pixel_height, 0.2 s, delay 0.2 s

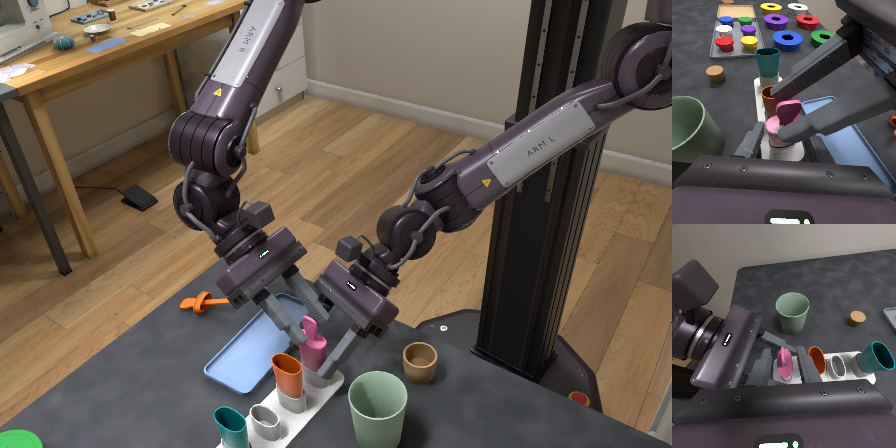R -62 548 534, 60 66 -45, -61 0 -80, 35. L -61 605 533, -63 60 -48, -61 0 79, 56. Camera 660, -3 59 81, 100 5 0

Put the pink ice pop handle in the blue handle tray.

R307323112501500501465 L312354054500500500475
